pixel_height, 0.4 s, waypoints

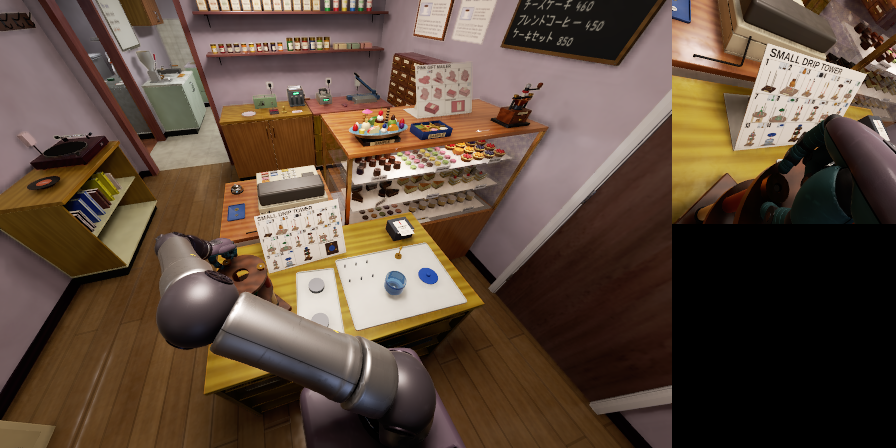R -388 651 481, 0 100 0, 35 0 94, 19, tips 16 23 124, 15 69 125, 7 43 65, -10 41 57, -22 40 52. Base. Camera 979, 0 70 72, 100 0 0

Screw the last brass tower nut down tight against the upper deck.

R226260326499388500501t499499500i500501500m500500509r500499506l500500506 B500500500
